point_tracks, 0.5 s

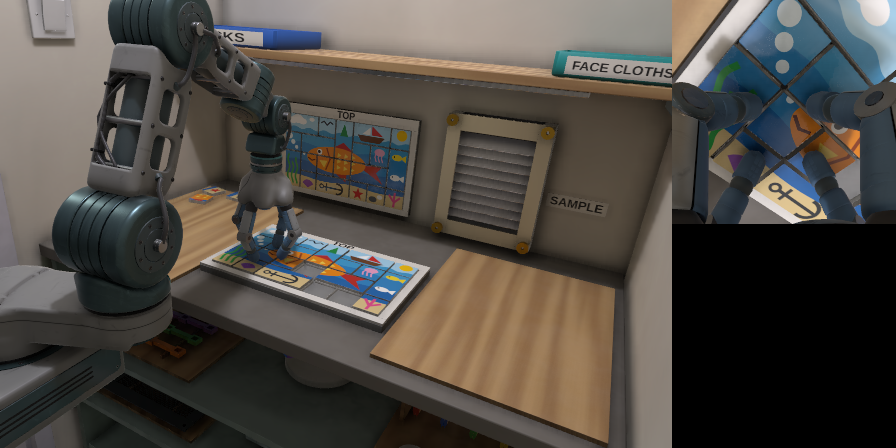R -139 45 977, -6 93 37, 88 22 -42, 54, tips 0 -37 158, 37 0 158, 0 37 157, -37 0 158. Base. Camera 455, 6 -93 -37
0: (265.1, 188.0, 0.932)
1: (249.8, 241.1, 0.993)
2: (280.5, 250.2, 0.961)
3: (0.000, -0.037, 0.158)
4: (0.037, 0.000, 0.158)
5: (0.000, 0.037, 0.157)
6: (-0.037, 0.000, 0.158)
base: (0.000, 0.000, 0.000)

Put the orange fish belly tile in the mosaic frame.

0: (263.0, 175.2, 0.940)
1: (233.1, 225.0, 1.014)
2: (293.8, 241.4, 0.955)
3: (0.000, -0.078, 0.158)
4: (0.078, 0.000, 0.158)
5: (0.000, 0.078, 0.157)
6: (-0.078, 0.000, 0.158)
